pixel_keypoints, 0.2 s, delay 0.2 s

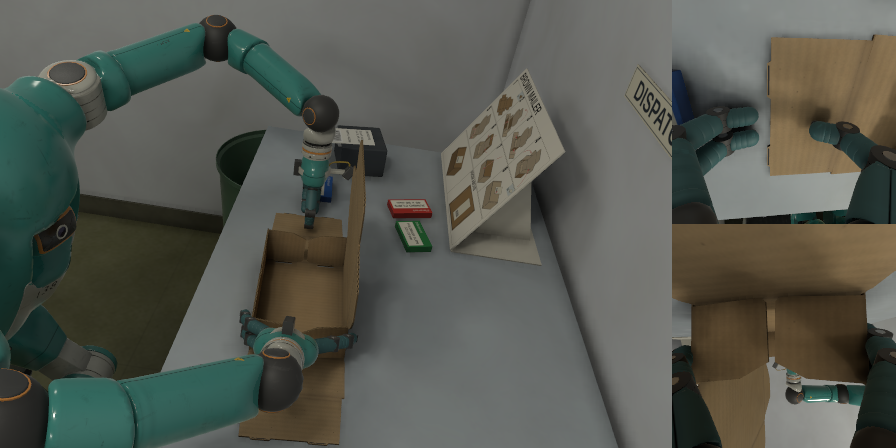R -66 167 946, 4 -9 100, -99 -14 2, 126, tips 0 -93 134, 12 76 145, -12 81 142. L -57 -9 1266, -12 88 46, 0 47 -88, 44, tips 0 31 129, 12 -30 130, -12 -30 130. Base. Camera 1537, 12 -81 -58

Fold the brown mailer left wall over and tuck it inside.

R449690502504668502414646502t500509505i500494503m500498501 L479420490473510487474487492t500500500i500498502m500499501 B500500500
